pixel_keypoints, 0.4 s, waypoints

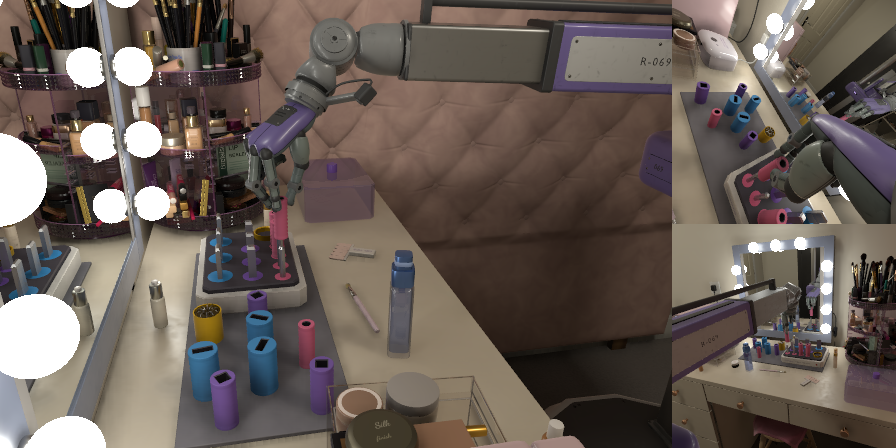R -80 -36 773, -1 92 40, -75 26 -61, 13, tips 15 33 121, 23 60 122, 6 61 122, -8 28 64, -17 31 56. Camera 447, 0 -92 -40

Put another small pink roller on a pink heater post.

R440360517450480506439485516t501517494i499492498m500491496r500500499l501500501
